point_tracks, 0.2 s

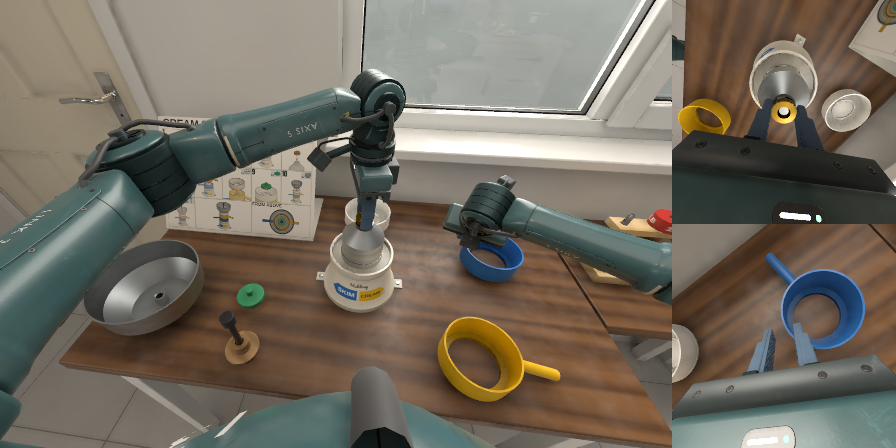R 304 28 620, 31 27 91, 86 34 -39, 26. L 53 -15 506, -1 74 68, -10 -67 73, 31. Base. Camera 531, 0 -74 -67
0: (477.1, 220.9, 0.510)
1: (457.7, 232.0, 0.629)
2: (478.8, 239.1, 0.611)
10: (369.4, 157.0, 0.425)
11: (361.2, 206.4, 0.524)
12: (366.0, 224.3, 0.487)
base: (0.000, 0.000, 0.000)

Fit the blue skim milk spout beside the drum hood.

0: (477.0, 220.9, 0.510)
1: (457.7, 232.0, 0.629)
2: (478.8, 239.1, 0.611)
10: (369.4, 157.0, 0.424)
11: (363.2, 211.5, 0.513)
12: (363.8, 218.6, 0.498)
